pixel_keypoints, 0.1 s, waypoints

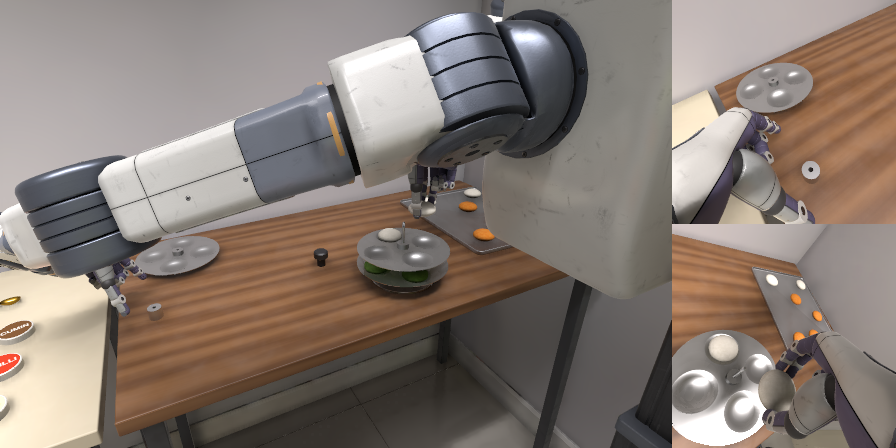R 168 -37 790, 3 91 42, 45 -39 80, 46, tips 15 13 124, 24 75 125, 6 75 125, -10 41 61, -21 40 55. L -383 126 768, 47 77 44, 17 41 -90, 71, tips 15 12 123, 15 -105 124, 6 -43 75, -10 -41 66, -21 -39 59. Base. Camera 484, -3 -91 -42

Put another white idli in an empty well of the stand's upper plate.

R585415507577510515585495498t500505500i500498499m500498500r500500500l501499501 L251527501291619501304579500t501500500i500500500m500500500r500499499l500500500 B500500500
